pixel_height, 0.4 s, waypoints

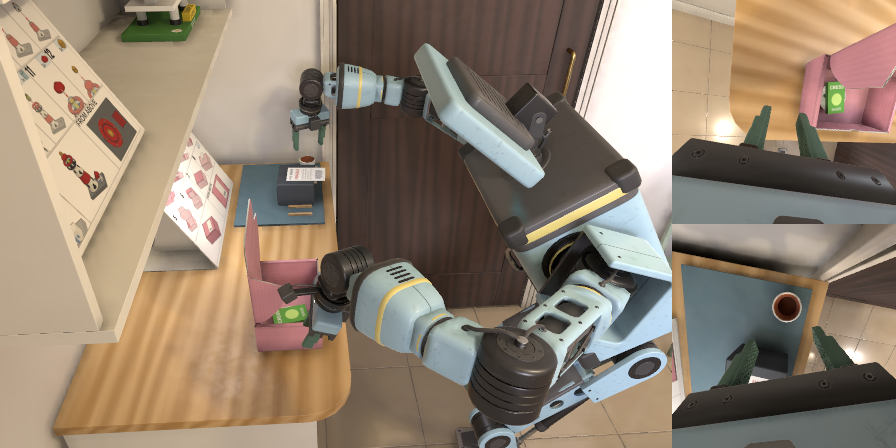R -86 793 1544, -8 99 15, 89 0 45, 74. L -51 778 729, -34 92 19, 2 -20 98, 35. Base. Camera 915, 0 58 81, 100 0 0

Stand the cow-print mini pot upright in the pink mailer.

R307139118501507501500 L306332138500500500500 B500500500
